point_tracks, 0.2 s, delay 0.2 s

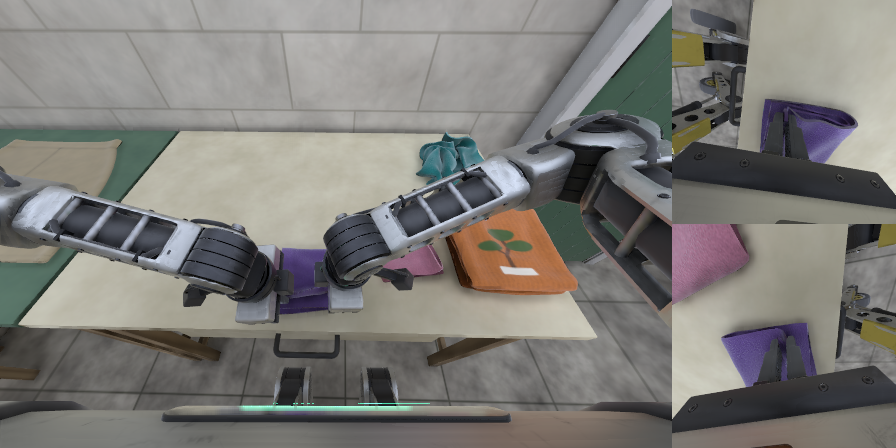R 1 124 438, -10 47 88, 4 88 -47, 9. L -103 137 431, 11 47 88, -4 -88 47, 5. Base. Head 0 52. Camera 1237, 0 -62 -79
0: (344.1, 268.7, 0.333)
1: (335.3, 279.3, 0.445)
2: (335.9, 294.1, 0.431)
10: (255.1, 279.1, 0.325)
11: (281.9, 287.7, 0.437)
12: (280.8, 301.3, 0.425)
base: (0.000, 0.000, 0.000)
head: (0.001, 0.907)

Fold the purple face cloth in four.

0: (345.1, 274.8, 0.327)
1: (336.1, 277.4, 0.445)
2: (337.4, 306.4, 0.419)
10: (252.9, 284.3, 0.320)
11: (280.9, 284.1, 0.438)
12: (278.9, 313.7, 0.413)
